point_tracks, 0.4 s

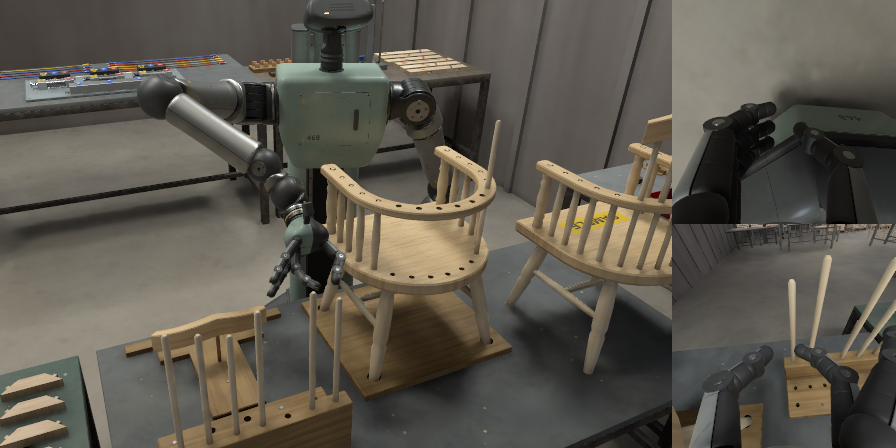R -22 109 1139, 35 75 -56, -92 17 -35, 23, tips 0 -21 145, 23 102 129, 0 20 147, -23 103 129. L 232 299 2270, -5 88 48, 13 48 -87, 20, tips 0 20 145, 23 -18 146, 0 -18 146, -23 -18 146. Base. Camera 1566, 3 -87 -48
0: (303.6, 232.1, 1.206)
1: (333.7, 276.7, 1.146)
2: (313.1, 281.2, 1.131)
3: (0.000, -0.021, 0.145)
4: (0.023, 0.102, 0.129)
5: (0.000, 0.020, 0.147)
6: (-0.023, 0.103, 0.129)
10: (397.7, 274.3, 2.213)
11: (395.8, 303.1, 2.253)
12: (393.5, 297.0, 2.287)
13: (0.000, 0.020, 0.145)
14: (0.023, -0.018, 0.146)
15: (0.000, -0.018, 0.146)
16: (-0.023, -0.018, 0.146)
base: (0.000, 0.000, 0.000)

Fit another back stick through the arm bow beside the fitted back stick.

0: (307.7, 273.4, 1.199)
1: (334.9, 321.8, 1.136)
2: (313.6, 326.1, 1.123)
3: (0.000, -0.022, 0.145)
5: (0.000, 0.021, 0.147)
10: (397.7, 274.3, 2.213)
11: (395.8, 303.1, 2.253)
12: (393.5, 297.0, 2.288)
14: (0.023, -0.019, 0.147)
15: (0.000, -0.019, 0.147)
16: (-0.023, -0.019, 0.147)
